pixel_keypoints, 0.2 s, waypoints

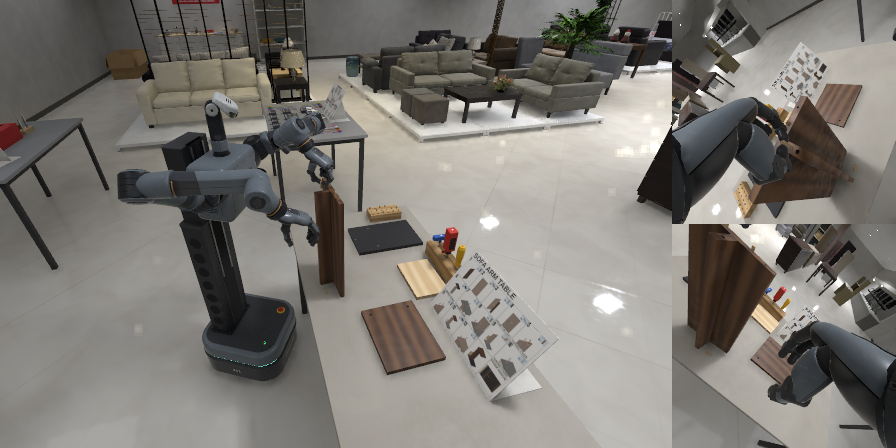R -113 50 1083, 4 83 55, 93 -23 28, 45, tips 17 16 124, 26 78 124, 6 78 124, -15 78 121. L -52 -148 1275, 1 82 57, -96 -15 24, 0, tips 16 -36 107, 25 -55 109, 6 -44 65, -13 -42 58. Base. Camera 1799, -1 -83 -56

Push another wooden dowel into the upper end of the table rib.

R460473500453526500473519500t500500500i500500500r500500500 L484395501483440501488441501t502497499i500503498m500500500r500500500 B500500500
